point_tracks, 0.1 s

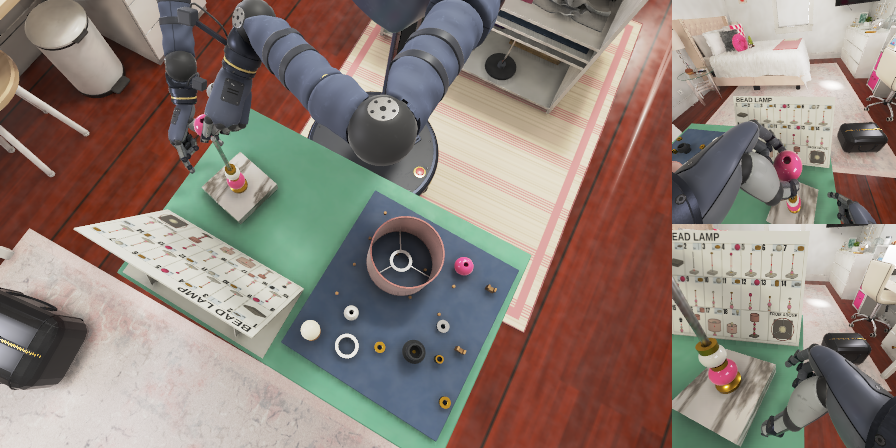R -340 -178 1114, 44 60 67, -64 73 -23, 59, tips 15 -4 125, 15 97 125, 6 43 75, -10 41 66, -22 39 59. L -252 -192 837, -50 23 83, 6 -95 30, 26, tips 14 -18 124, 14 -73 125, 7 -45 62, -10 -43 56, -22 -42 51. Base. Camera 1081, 0 -30 -95
0: (171.8, 119.1, 1.033)
1: (214.6, 143.8, 1.123)
2: (192.8, 165.1, 1.105)
3: (0.015, -0.004, 0.125)
4: (0.015, 0.097, 0.125)
5: (0.006, 0.043, 0.075)
6: (-0.010, 0.041, 0.066)
7: (-0.022, 0.039, 0.059)
10: (223.3, 94.8, 0.737)
11: (207.3, 114.1, 0.844)
12: (203.8, 134.8, 0.830)
13: (0.014, -0.018, 0.124)
14: (0.014, -0.073, 0.125)
15: (0.007, -0.045, 0.062)
16: (-0.010, -0.043, 0.056)
17: (-0.022, -0.042, 0.051)
base: (0.000, 0.000, 0.000)

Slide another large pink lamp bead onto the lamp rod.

0: (172.0, 119.1, 1.033)
1: (214.8, 143.9, 1.123)
2: (193.0, 165.1, 1.105)
7: (-0.021, 0.039, 0.059)
10: (225.3, 99.3, 0.749)
11: (208.6, 121.0, 0.854)
12: (206.3, 134.7, 0.845)
13: (0.015, -0.032, 0.122)
14: (0.016, -0.059, 0.122)
